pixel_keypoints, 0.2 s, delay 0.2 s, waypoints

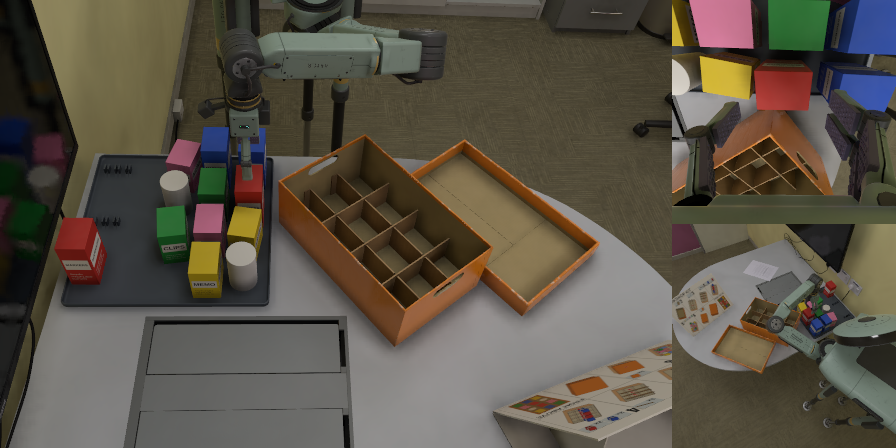R -178 -136 1245, -7 61 79, -7 -79 61, 90. Base. Camera 1098, 6 -61 -79

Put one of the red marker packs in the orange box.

R409339508 B500500500
